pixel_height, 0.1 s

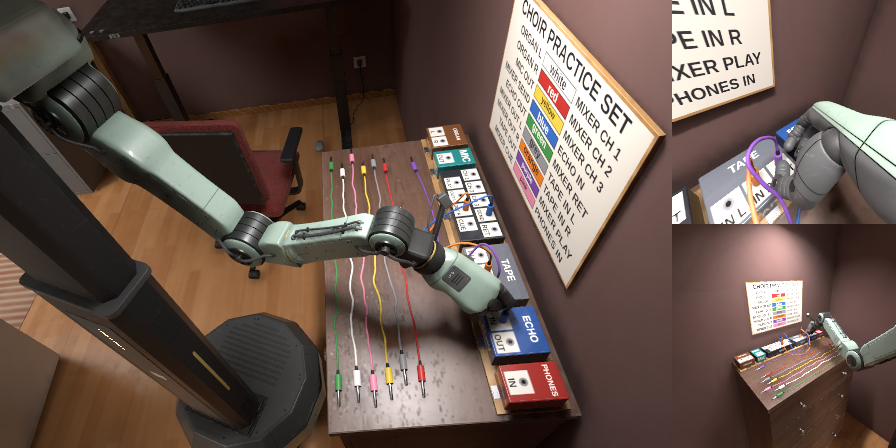R 219 720 420, 47 82 33, 57 1 -82, 7, tips 22 38 129, 24 76 130, 8 53 91, -13 48 79. Base. Camera 797, -9 76 65, 99 12 0

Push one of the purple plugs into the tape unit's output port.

R484285099501501500499t500500500i500500501m500500500r500501499 B500500499
